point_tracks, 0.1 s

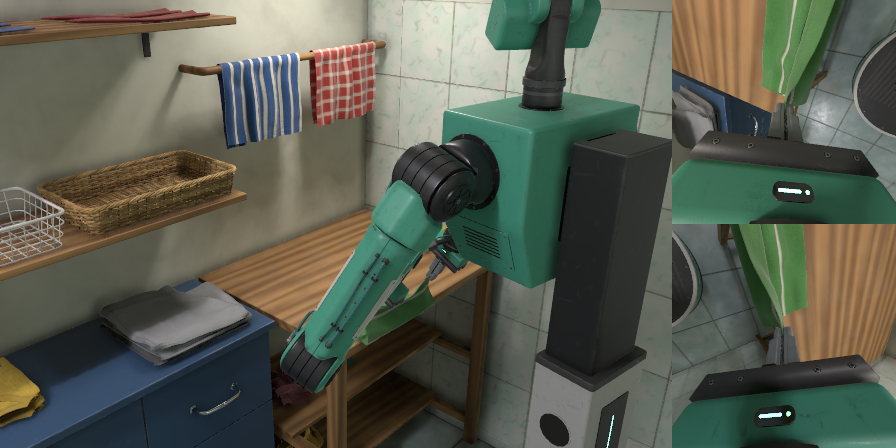R 261 137 1763, -34 70 63, -64 -66 39, 2. L 82 208 1597, -33 70 63, 65 65 -38, 2. Base. Camera 894, 0 -92 -38
0: (451.1, 243.7, 1.687)
1: (434.0, 276.4, 1.759)
2: (428.3, 270.8, 1.767)
10: (387.2, 275.7, 1.522)
11: (371.5, 310.6, 1.593)
12: (365.5, 304.4, 1.601)
base: (0.000, 0.000, 0.000)

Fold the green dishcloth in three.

0: (440.3, 239.1, 1.707)
1: (428.5, 275.3, 1.770)
2: (423.0, 271.0, 1.780)
10: (375.8, 270.2, 1.541)
11: (365.7, 308.8, 1.604)
12: (359.9, 303.8, 1.614)
